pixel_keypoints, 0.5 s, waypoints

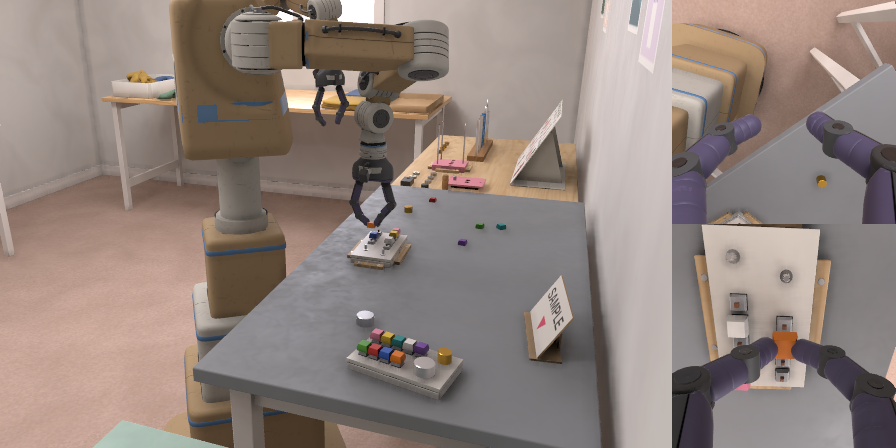R 82 -9 1376, 0 94 34, -94 -11 33, 9, tips 0 -12 145, 0 13 145. L -16 -301 1756, 0 94 35, 83 -20 53, 32, tips 0 24 147, 0 -24 147. Base. Camera 1378, -1 -94 -34

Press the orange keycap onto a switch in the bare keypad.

R536432507539509508531507506t500525485i500462476 L493281500502342501485345499i500500500 B500500500
